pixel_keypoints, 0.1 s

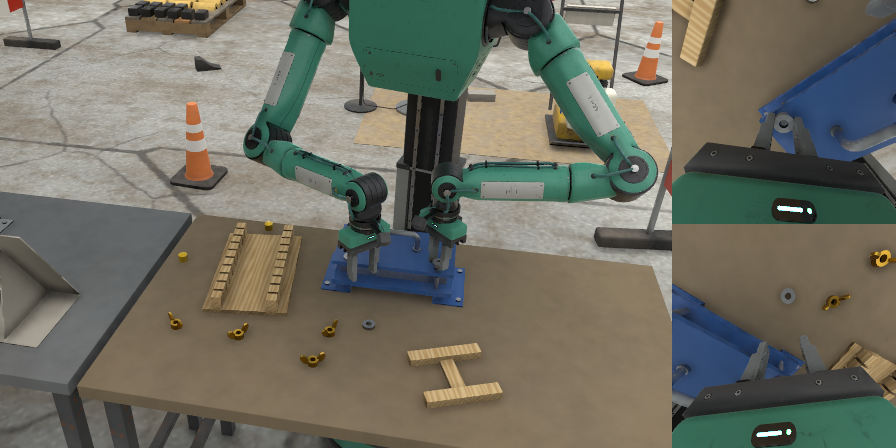R 61 108 1548, -1 85 53, -83 29 -48, 46. L 240 86 1581, -1 85 53, -57 -44 70, 27. Base. Camera 1879, 1 -85 -53

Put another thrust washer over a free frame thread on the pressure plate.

R534543492543601492520615491 L606488500598550494604556506 B500500500
